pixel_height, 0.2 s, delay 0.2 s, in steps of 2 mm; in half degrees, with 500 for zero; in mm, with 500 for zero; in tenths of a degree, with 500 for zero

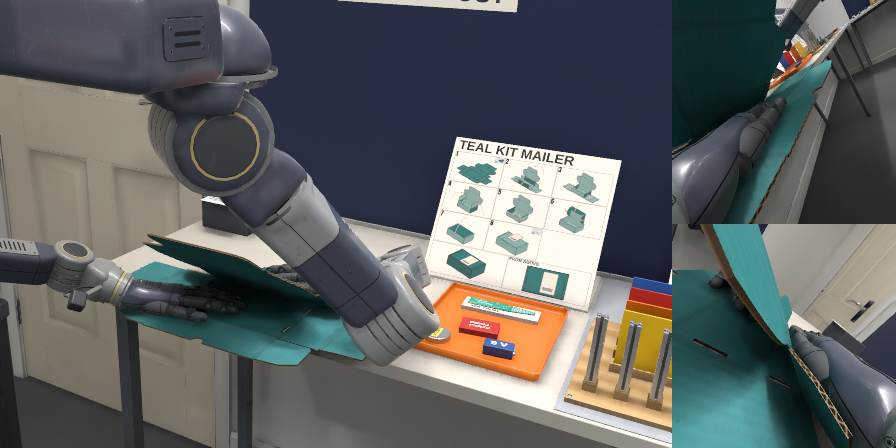R -39 574 1118, -37 90 21, -74 -42 52, 26, tips 46 106 74, 26 141 100, 4 153 102, -18 144 98, -40 122 87. L -219 601 1060, 49 87 -5, -87 48 -7, 30, tips 58 -103 75, 27 -144 97, 4 -153 102, -18 -145 97, -40 -123 85. Base. Camera 1344, 2 33 94, 100 -5 0

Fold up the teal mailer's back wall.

R298313389503498497509t514491505i501502497m500499501r500500500l500501498 L185355360493501510497t496498500i500500500m499504504r501513512l501521517 B500500500
